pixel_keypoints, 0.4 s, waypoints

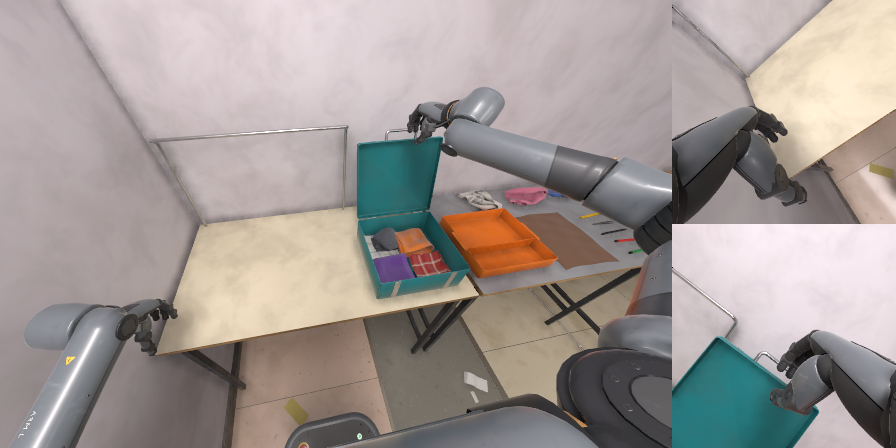R 242 -272 679, -10 31 95, -20 -94 28, 26, tips 17 26 123, 26 69 124, 6 69 124, -15 69 121. L -451 276 577, 4 83 55, 18 54 -82, 80, tips 17 2 123, 28 -94 125, 6 -95 124, -17 -94 121. Base. Head -10 45. Camera 754, 0 -71 -71

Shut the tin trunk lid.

R592308563572350570571333551t500500500i500498500m500499500r500499500 L301614500317684506334635495t500500500i500500500m500501500r500500500 B500500500
